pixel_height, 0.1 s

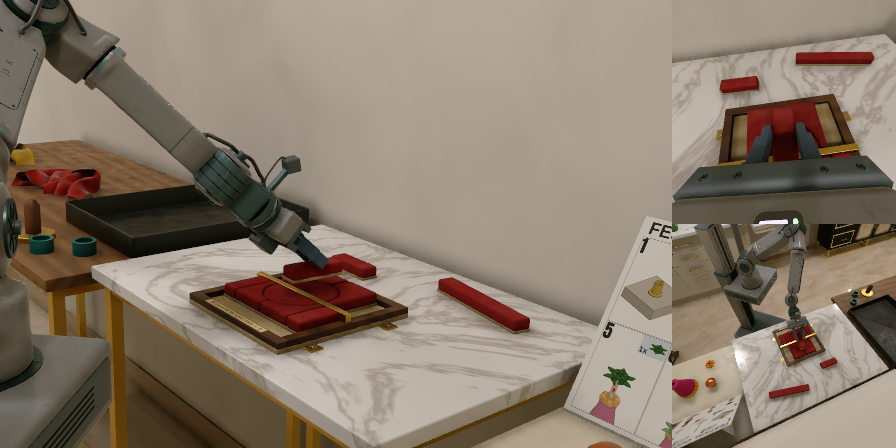R -24 426 1339, 61 67 42, 57 -1 -82, 34. Base. Camera 515, 1 27 96, 100 -4 0

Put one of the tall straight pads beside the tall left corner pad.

R301249084501495500496 B500500500
